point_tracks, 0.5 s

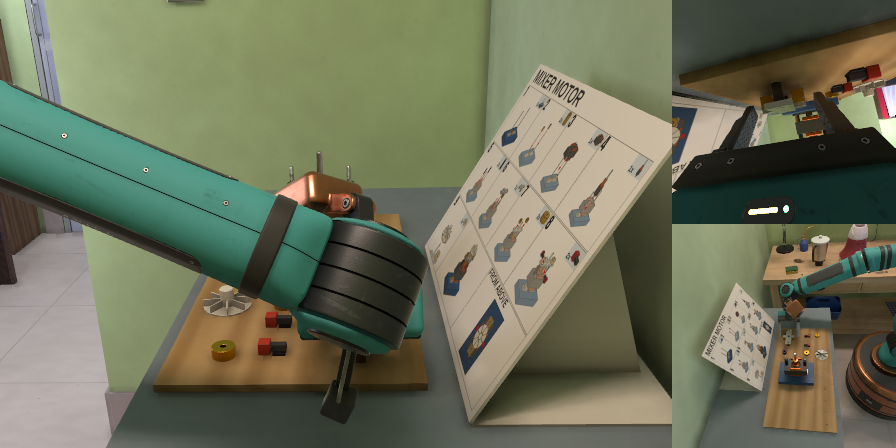R 25 107 710, 4 27 96, -100 2 3, 78. Camera 379, -3 -94 -34
0: (359.0, 306.8, 0.594)
1: (405.9, 323.6, 0.708)
2: (312.6, 324.7, 0.711)

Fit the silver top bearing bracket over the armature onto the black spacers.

0: (359.3, 307.6, 0.603)
1: (405.0, 324.1, 0.717)
2: (312.9, 325.8, 0.720)
